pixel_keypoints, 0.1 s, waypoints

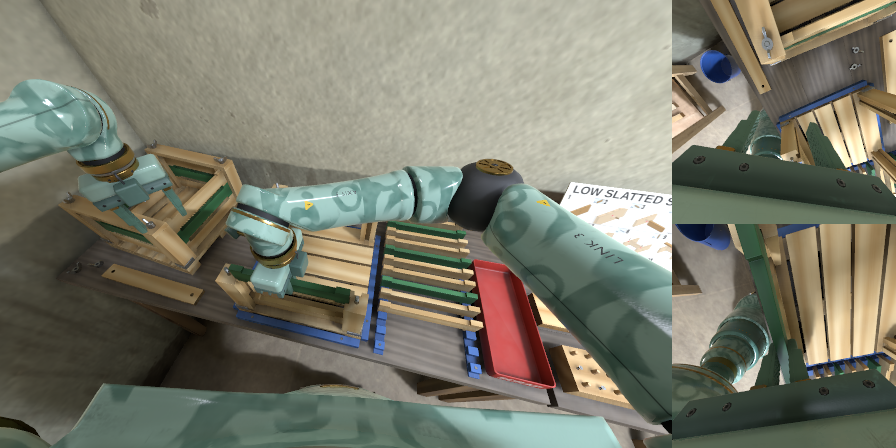R -96 122 457, 0 64 77, 22 -75 62, 12. L -362 -13 465, 0 64 77, 79 -48 39, 66. Base. Camera 1432, 0 -64 -77

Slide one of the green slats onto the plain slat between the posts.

R441542505452596514454582497 L283418501348475500303504500 B500500501
